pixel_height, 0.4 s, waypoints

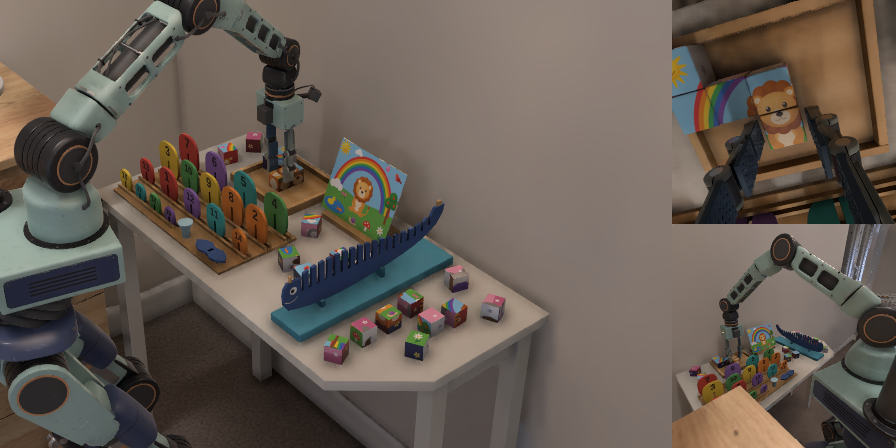R -108 1256 2116, -1 100 0, 64 0 -77, 44. Base. Camera 1312, 1 55 83, 100 -1 0

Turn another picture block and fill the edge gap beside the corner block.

R284164077500517500500
